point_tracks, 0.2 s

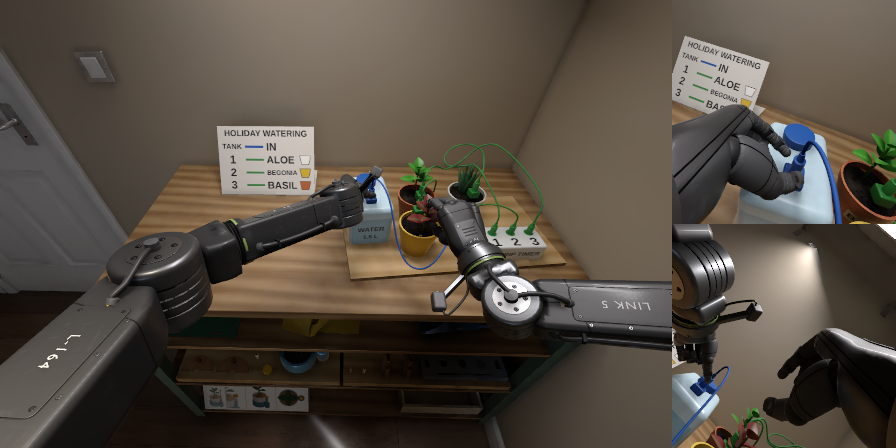R 172 -15 546, -11 -19 97, -24 -95 -21, 14, tips 13 21 104, 13 58 106, 5 37 62, -8 34 55, -18 33 50. L 74 -77 723, 65 11 75, 58 56 -59, 10, tips 13 -23 104, 13 -55 105, 5 -37 58, -8 -35 51, -18 -34 46. Base. Head -5 43. Camera 614, 0 -73 -68
0: (466.8, 228.9, 0.429)
1: (432.9, 223.7, 0.550)
2: (429.7, 205.4, 0.543)
3: (0.013, 0.021, 0.104)
4: (0.013, 0.058, 0.106)
5: (0.005, 0.037, 0.062)
6: (-0.008, 0.034, 0.055)
7: (-0.018, 0.033, 0.050)
10: (333.0, 179.4, 0.633)
11: (370.7, 193.5, 0.714)
12: (362.4, 187.0, 0.732)
13: (0.013, -0.023, 0.104)
14: (0.013, -0.055, 0.105)
15: (0.005, -0.037, 0.058)
16: (-0.008, -0.035, 0.051)
17: (-0.018, -0.034, 0.046)
base: (0.000, 0.000, 0.000)
head: (-0.081, 0.751)

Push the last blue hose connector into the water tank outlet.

0: (466.4, 229.1, 0.429)
1: (432.6, 223.8, 0.550)
2: (429.4, 205.6, 0.543)
4: (0.013, 0.058, 0.105)
6: (-0.009, 0.034, 0.055)
7: (-0.018, 0.033, 0.049)
10: (322.3, 168.7, 0.599)
11: (363.7, 185.3, 0.679)
12: (354.3, 178.0, 0.699)
13: (0.013, -0.021, 0.104)
14: (0.013, -0.058, 0.105)
15: (0.005, -0.037, 0.062)
16: (-0.008, -0.033, 0.054)
17: (-0.017, -0.033, 0.049)
